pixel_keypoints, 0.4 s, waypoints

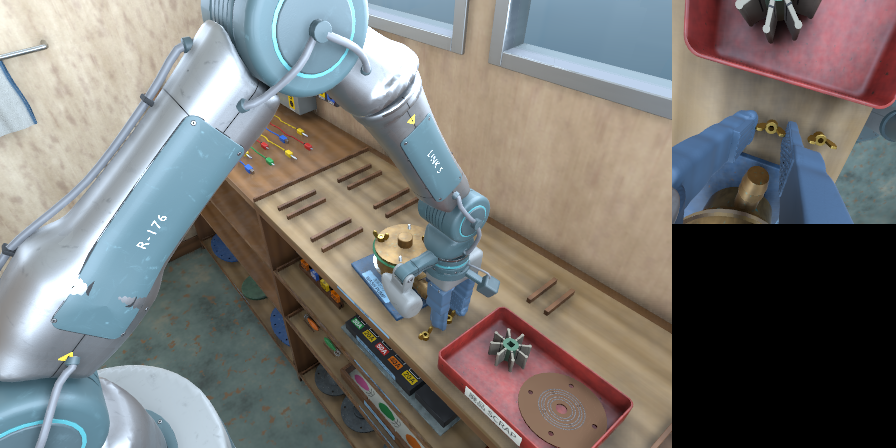R 186 168 798, 8 77 64, -82 41 -39, 31. Base. Camera 676, -8 -77 -64

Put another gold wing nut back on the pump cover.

R609552476613616477594635480 B500500500
